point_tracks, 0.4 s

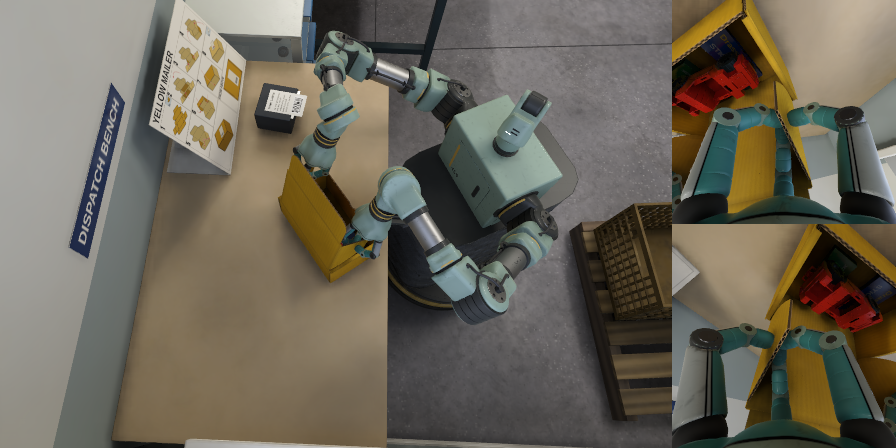R -83 -117 1221, -37 54 75, 53 79 -31, 6, tips 0 -20 130, 4 -4 133, -5 -4 133. L 43 54 1159, -37 55 75, 60 76 -25, 0, tips 0 12 132, 6 -3 132, -4 -4 131. Base. Camera 1278, 1 -35 -94
0: (319.1, 147.0, 1.131)
1: (300.4, 174.1, 1.225)
2: (305.5, 181.6, 1.217)
3: (0.000, -0.020, 0.130)
4: (0.004, -0.004, 0.133)
5: (-0.005, -0.004, 0.133)
10: (373.6, 218.0, 1.069)
11: (355.0, 248.2, 1.157)
12: (350.0, 241.9, 1.162)
13: (0.000, 0.012, 0.132)
14: (0.006, -0.003, 0.132)
15: (-0.004, -0.004, 0.131)
base: (0.000, 0.000, 0.000)

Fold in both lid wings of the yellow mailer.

0: (337.8, 148.8, 1.205)
1: (309.8, 175.2, 1.278)
2: (316.3, 184.6, 1.267)
3: (0.000, -0.013, 0.126)
4: (-0.014, -0.008, 0.118)
5: (0.015, -0.009, 0.118)
10: (389.8, 215.4, 1.142)
11: (363.3, 247.5, 1.208)
12: (358.3, 241.2, 1.213)
13: (0.000, -0.001, 0.123)
14: (-0.012, 0.006, 0.116)
15: (0.010, 0.006, 0.117)
